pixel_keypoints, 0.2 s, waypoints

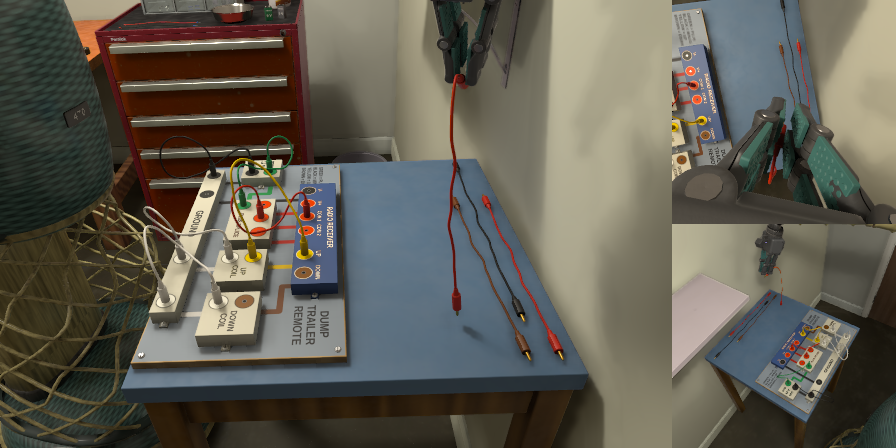R 146 -185 547, 18 59 79, 90 23 -38, 10. Camera 493, -3 -82 -58

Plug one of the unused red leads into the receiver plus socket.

R633112499620251496637253503
